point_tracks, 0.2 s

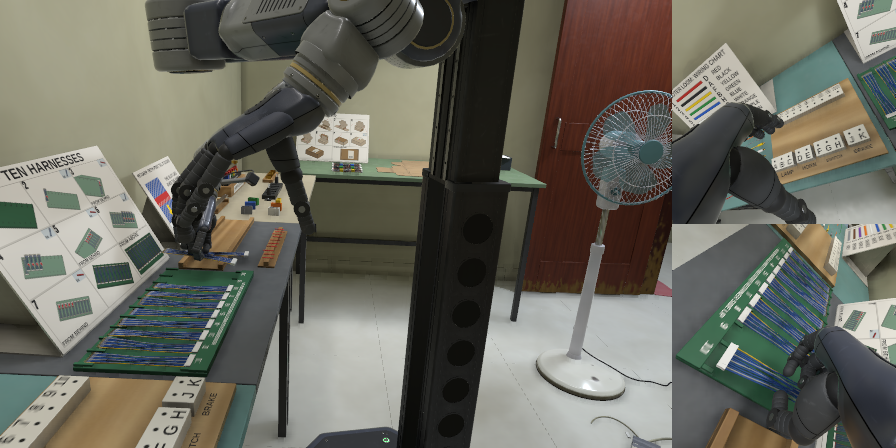R -293 75 1008, -10 95 29, -3 29 -96, 9, tips 18 30 107, 18 63 108, 6 44 67, -10 41 60, -22 41 54. L -87 0 465, -4 96 28, 98 -1 19, 96, tips 15 12 123, 21 -106 124, 4 -106 125, -13 -107 122, -28 -104 102. Base. Camera 411, 4 -96 -28
0: (201.7, 204.4, 0.973)
1: (202.8, 255.0, 1.022)
2: (198.8, 259.7, 0.994)
3: (0.018, 0.030, 0.107)
4: (0.018, 0.063, 0.108)
5: (0.006, 0.044, 0.067)
6: (-0.010, 0.041, 0.060)
7: (-0.022, 0.041, 0.054)
10: (247.7, 100.1, 0.431)
11: (306.1, 222.3, 0.477)
12: (189.0, 223.9, 0.454)
13: (0.015, 0.012, 0.123)
14: (0.021, -0.106, 0.124)
15: (0.004, -0.106, 0.125)
16: (-0.013, -0.107, 0.122)
17: (-0.028, -0.104, 0.102)
base: (0.000, 0.000, 0.000)

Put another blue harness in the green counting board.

0: (198.2, 213.1, 0.944)
1: (198.0, 265.6, 0.988)
2: (195.0, 269.1, 0.968)
3: (0.018, 0.031, 0.105)
4: (0.019, 0.059, 0.106)
7: (-0.021, 0.040, 0.055)
10: (247.5, 100.4, 0.431)
11: (306.0, 222.8, 0.476)
12: (188.8, 224.3, 0.454)
